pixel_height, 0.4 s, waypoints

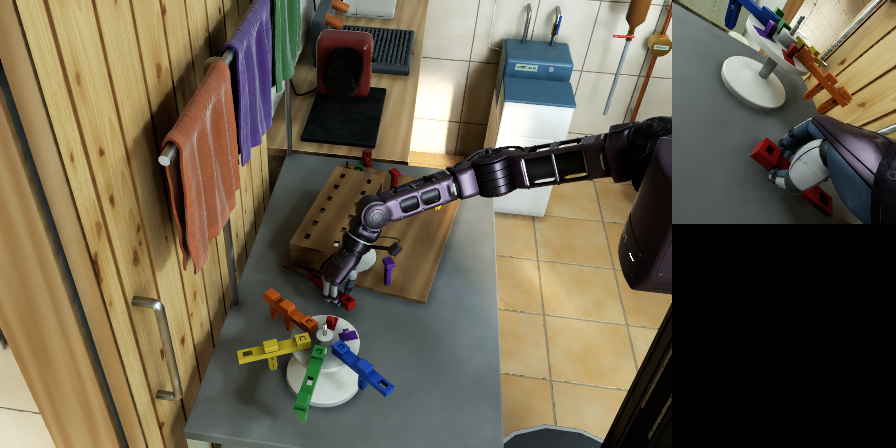R 28 1055 1002, 0 100 0, -75 0 -66, 16, tips 13 24 104, 20 53 105, 6 53 105, -8 34 52, -18 33 46. Base. Camera 1093, 1 65 76, 100 -2 0

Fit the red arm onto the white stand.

R339278125500531501485t504529487i498486495m498485493r500500498l500501497 B500500500
